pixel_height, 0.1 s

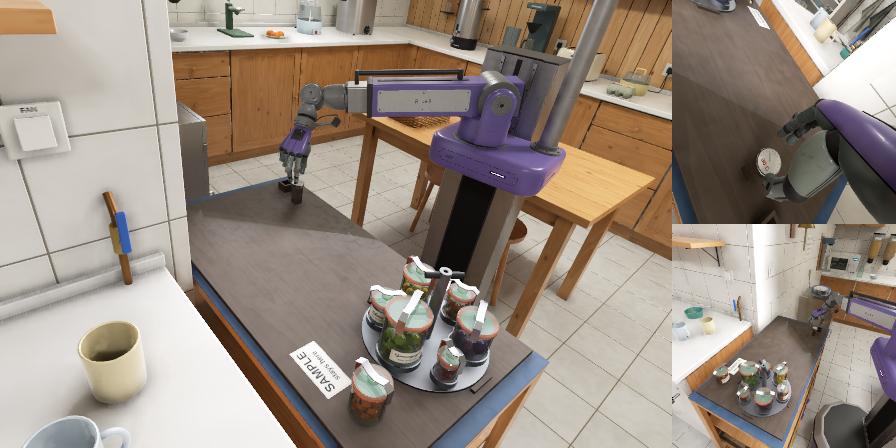R -50 564 1133, 0 100 0, -32 0 -95, 50, tips 15 16 122, 24 81 123, 6 81 123, -9 31 78, -18 32 70. Base. Camera 674, 6 54 84, 99 -11 0

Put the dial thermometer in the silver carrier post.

R297179090500500500494t500508499i499495500m500495499r500499498l501501499 B500500500
